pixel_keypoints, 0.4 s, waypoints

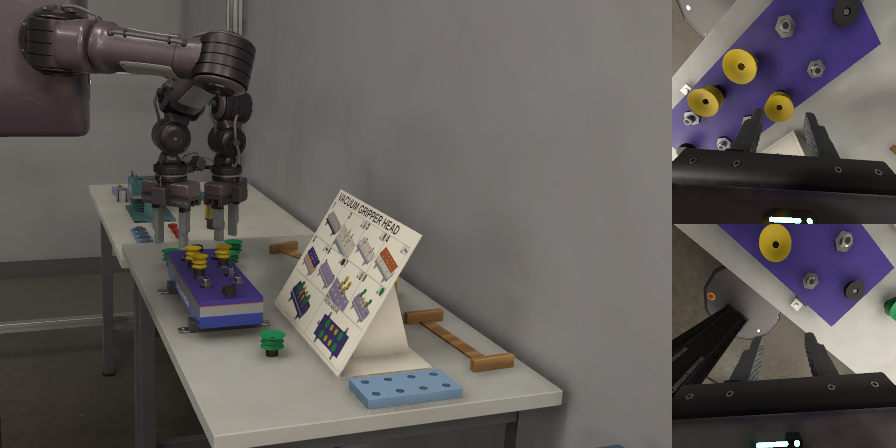R -333 30 1735, -4 97 23, 91 13 -39, 47. L -247 20 1926, -4 97 24, 42 -20 89, 47. Base. Camera 640, 4 -97 -23

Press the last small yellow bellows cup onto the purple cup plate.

R335434500 L404424539411495540394504538 B500500500
